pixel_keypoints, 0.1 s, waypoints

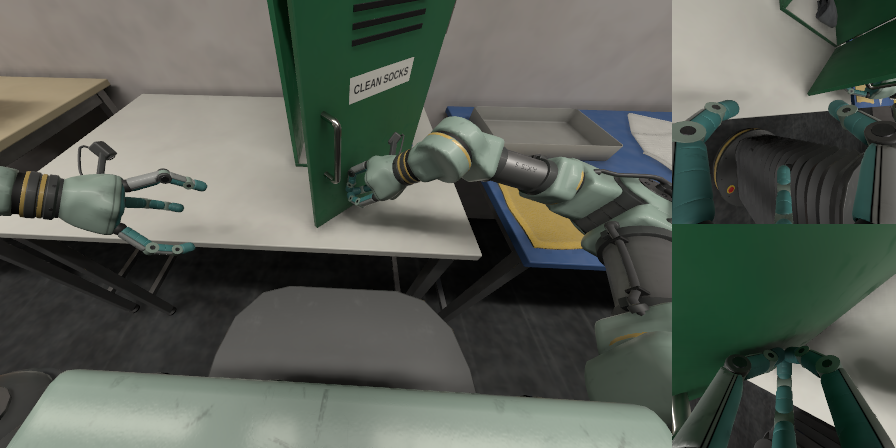R 40 -78 532, -55 14 82, 60 75 28, 0, tips 0 -7 146, 6 4 147, -7 4 147. L -279 -20 418, 63 10 77, 57 -73 -37, 111, tips 0 63 147, 55 -32 147, -55 -32 146. Base. Head 3 52. Camera 1277, 0 -61 -79

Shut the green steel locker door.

R529404563496422555502436557t500504498i495497497m505497497 L257466497362443502341519496t500500500i499500500m500500500 B500500500 E498498
